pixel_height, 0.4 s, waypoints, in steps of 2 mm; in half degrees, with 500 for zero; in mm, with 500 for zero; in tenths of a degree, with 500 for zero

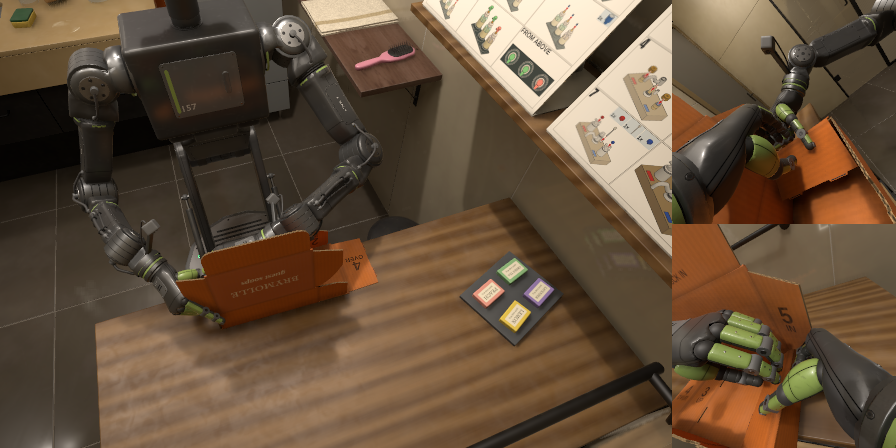R -233 843 417, 84 52 14, 20 -6 -98, 70, tips 20 -10 123, 15 106 124, 6 43 74, -10 40 66, -21 39 60. L -229 818 447, -41 87 -27, 83 48 28, 30, tips 15 -24 124, 21 -69 125, 4 -69 125, -12 -70 121, -28 -72 109. Base. Camera 1734, 2 81 59, 100 -3 0

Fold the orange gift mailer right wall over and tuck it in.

R218296444500500500497t493502500i500500500m500500500r500500500l499500500 L222283450501501496495t500498500i500501499m499500500r500500500l500500500 B500501500
